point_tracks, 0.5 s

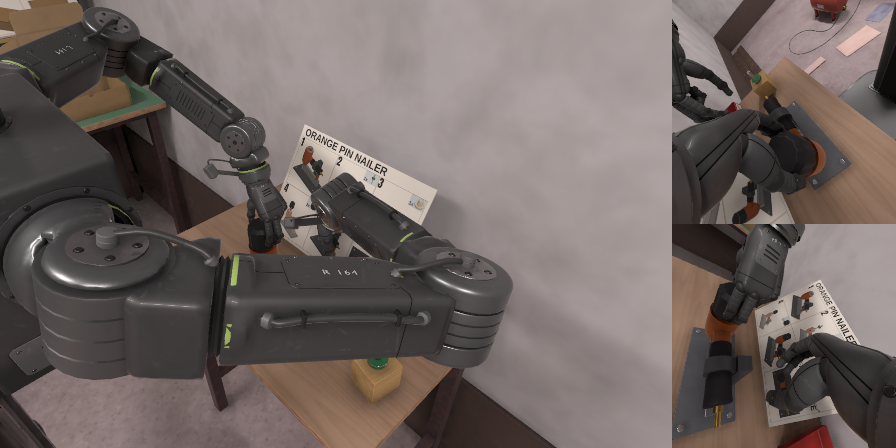R -18 40 870, -1 77 63, -9 -63 77, 31, tips 13 18 104, 20 62 106, 5 61 105, -8 34 56, -18 33 50. L -159 13 941, -21 63 75, -66 -65 36, 54, tips 13 -7 105, 20 -73 105, 6 -74 105, -8 -35 48, -18 -34 43. Base. Camera 795, 1 -78 -63
0: (325.8, 193.5, 0.794)
1: (326.7, 252.5, 0.850)
2: (324.8, 234.9, 0.890)
3: (0.013, 0.018, 0.104)
4: (0.020, 0.062, 0.106)
5: (0.005, 0.061, 0.105)
6: (-0.008, 0.034, 0.056)
7: (-0.018, 0.033, 0.050)
10: (265.1, 190.5, 0.851)
11: (249.9, 217.8, 0.955)
12: (270.8, 240.8, 0.928)
13: (0.013, -0.007, 0.105)
14: (0.020, -0.073, 0.105)
15: (0.006, -0.074, 0.105)
16: (-0.008, -0.035, 0.048)
17: (-0.018, -0.034, 0.043)
base: (0.000, 0.000, 0.000)

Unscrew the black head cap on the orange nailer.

0: (325.8, 193.4, 0.794)
1: (326.7, 252.4, 0.850)
2: (324.8, 234.8, 0.890)
3: (0.013, 0.017, 0.104)
5: (0.005, 0.062, 0.105)
10: (270.1, 178.9, 0.882)
11: (247.5, 230.1, 0.925)
12: (273.0, 227.5, 0.958)
13: (0.014, -0.024, 0.103)
14: (0.019, -0.064, 0.104)
15: (0.005, -0.062, 0.103)
16: (-0.008, -0.036, 0.047)
17: (-0.018, -0.036, 0.043)
